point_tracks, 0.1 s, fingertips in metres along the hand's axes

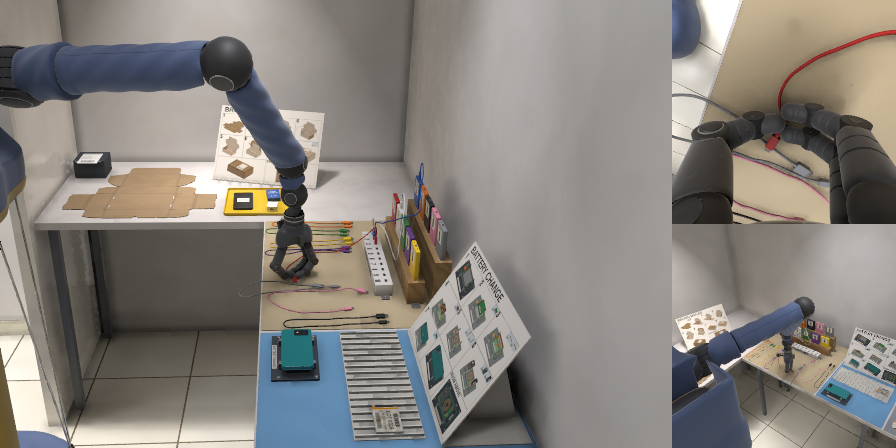R -125 156 2079, -3 91 41, 86 -19 48, 0, tips 0 -10 159, 15 6 160, -15 7 158. Base. Camera 1012, 3 -91 -42
0: (292.9, 239.3, 2.030)
1: (289.7, 276.5, 2.075)
2: (295.7, 274.9, 2.084)
3 thumb: (0.000, -0.010, 0.159)
4 index: (0.015, 0.006, 0.160)
5 middle: (-0.015, 0.007, 0.158)
base: (0.000, 0.000, 0.000)

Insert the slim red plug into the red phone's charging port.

0: (294.5, 238.2, 2.037)
1: (291.4, 275.4, 2.082)
2: (297.1, 273.7, 2.092)
3 thumb: (0.000, -0.004, 0.155)
4 index: (0.015, 0.000, 0.157)
5 middle: (-0.015, 0.005, 0.157)
